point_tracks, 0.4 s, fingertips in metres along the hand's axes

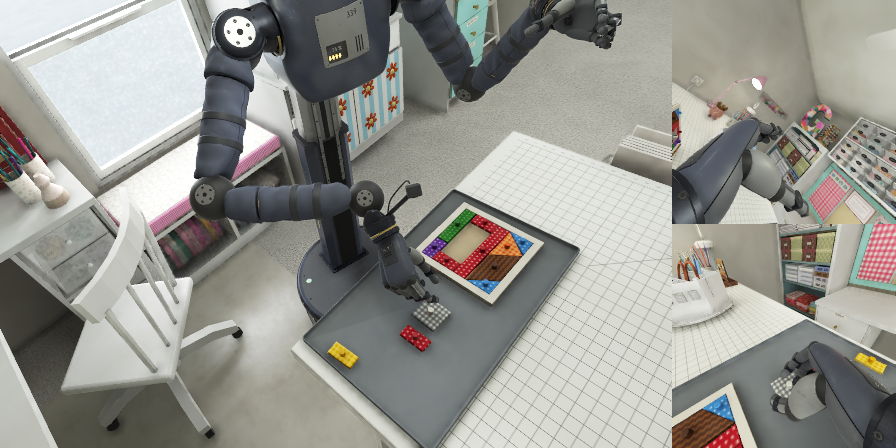R 193 127 841, 73 53 43, -16 75 -64, 16, tips 15 25 124, 15 69 125, 6 43 74, -10 40 66, -22 39 59. L 387 -333 717, -66 59 -47, -68 -20 70, 96, tips 15 12 123, 21 -106 124, 4 -106 125, -13 -107 122, -28 -104 102. Camera 794, -14 -66 -74
0: (391.8, 257.0, 0.789)
1: (432.5, 279.5, 0.853)
2: (432.3, 294.8, 0.830)
3 thumb: (0.015, 0.025, 0.124)
4 index: (0.015, 0.069, 0.125)
5 middle: (0.006, 0.043, 0.074)
6 ring: (-0.010, 0.040, 0.066)
7 little: (-0.022, 0.039, 0.059)
10: (590.7, 1.6, 0.774)
11: (529.7, 30.1, 0.758)
12: (603.0, 21.2, 0.677)
13 thumb: (0.015, 0.012, 0.123)
14 index: (0.021, -0.106, 0.124)
15 middle: (0.004, -0.106, 0.125)
16 ring: (-0.013, -0.107, 0.122)
17 little: (-0.028, -0.104, 0.102)

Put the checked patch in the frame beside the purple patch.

0: (389.6, 271.5, 0.790)
1: (429.8, 296.0, 0.851)
2: (427.9, 311.6, 0.829)
3 thumb: (0.015, 0.026, 0.124)
10: (590.8, 1.5, 0.774)
11: (529.8, 30.0, 0.758)
12: (603.1, 21.2, 0.677)
